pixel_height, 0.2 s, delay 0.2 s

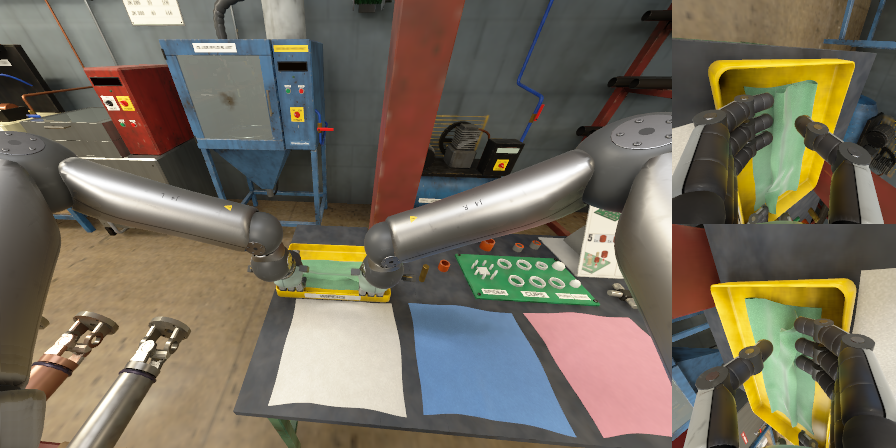R 98 519 424, 4 82 58, -6 58 -81, 22, tips 0 -21 145, 23 19 147, 0 19 146, -23 19 147. L -116 517 439, 4 81 58, 6 -58 81, 22, tips 0 21 145, 23 -19 147, 0 -19 147, -23 -19 147. Base. Head 6 37. Camera 562, 0 61 79, 100 0 0

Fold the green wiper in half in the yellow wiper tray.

R370279063496501500499t500500500i500500500m500500500r500500500 L292274065496500501500t500500500i500500500m500500500r500500500 B500500500
